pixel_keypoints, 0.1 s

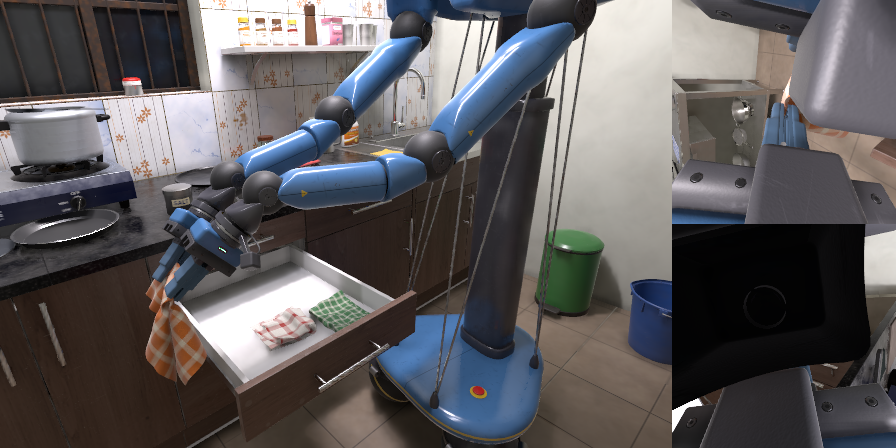R -319 98 735, -47 84 -28, -56 -53 -64, 7. L -272 112 671, -67 74 -3, 55 53 64, 3. Base. Camera 1182, -4 -93 -37

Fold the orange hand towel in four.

R363483491332568488322560493 L387503489345587491331577486 B500500500
